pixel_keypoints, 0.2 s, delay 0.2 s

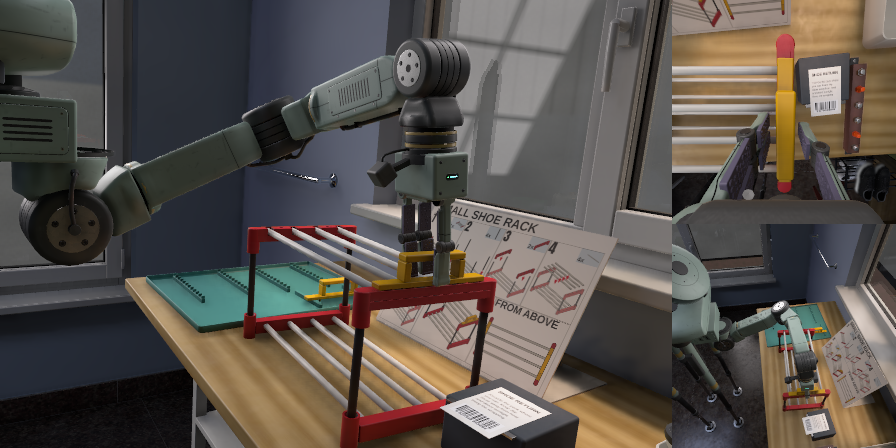R 120 54 710, 3 98 22, 47 18 -87, 36. Base. Camera 1200, 7 -98 -18

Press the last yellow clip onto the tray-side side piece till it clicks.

R593410497581542495605556500 B500500500
